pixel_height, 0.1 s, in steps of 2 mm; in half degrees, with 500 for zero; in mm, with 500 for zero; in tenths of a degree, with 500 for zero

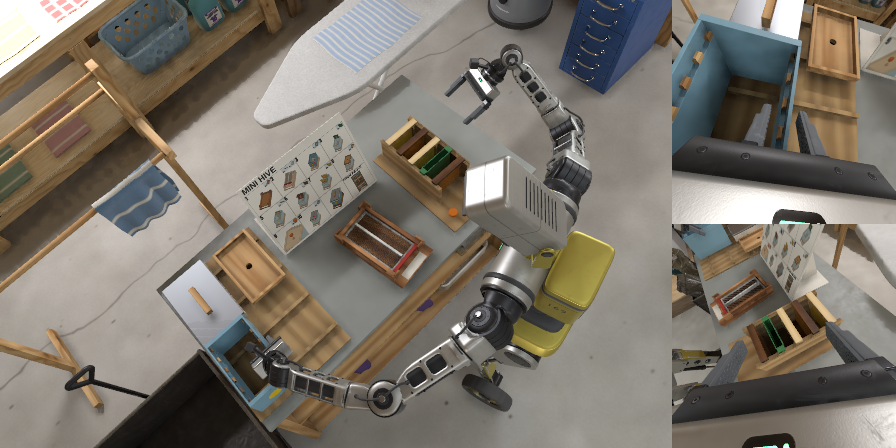R 151 1412 1040, -73 62 -30, -38 0 93, 110. L -473 1556 357, -47 71 53, 75 0 66, 36. Base. Camera 2486, -15 89 42, 99 16 0

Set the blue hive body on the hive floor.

R457106537 L263344463500500500500
